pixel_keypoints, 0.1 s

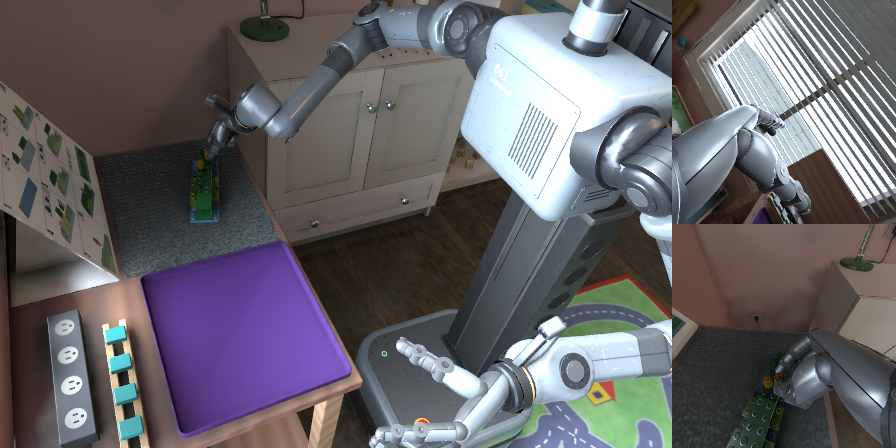R -298 -172 1231, -54 74 39, -18 -56 81, 0, tips 16 35 123, 25 59 124, 6 45 64, -14 43 56. L 71 195 605, -95 -28 11, 28 -71 65, 96, tips 17 13 122, 29 -106 123, 6 -107 125, -18 -107 121. Base. Camera 849, 10 -71 -70

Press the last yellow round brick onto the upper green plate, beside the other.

R398331500375397498375389503t507527488i498474486m500500500r500500500 B500500500
